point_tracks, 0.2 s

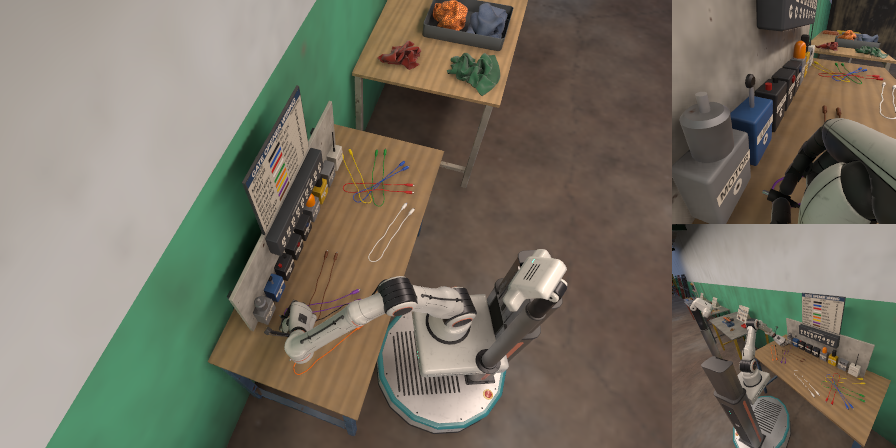R -200 375 1848, -41 29 86, 35 -82 45, 0, tips 26 51 155, 26 79 156, 9 64 89, -15 62 79, -32 59 72. Base. Camera 1819, -5 -50 -87
0: (295.0, 313.5, 1.745)
1: (283.7, 319.5, 1.844)
2: (285.8, 314.9, 1.853)
3: (0.026, 0.051, 0.155)
4: (0.026, 0.079, 0.156)
5: (0.009, 0.064, 0.089)
6: (-0.015, 0.062, 0.079)
7: (-0.032, 0.059, 0.072)
base: (0.000, 0.000, 0.000)

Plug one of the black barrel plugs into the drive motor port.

0: (291.5, 312.1, 1.745)
1: (281.7, 319.2, 1.845)
2: (283.6, 314.6, 1.854)
3: (0.027, 0.056, 0.152)
4: (0.027, 0.074, 0.154)
6: (-0.014, 0.062, 0.079)
7: (-0.031, 0.059, 0.072)
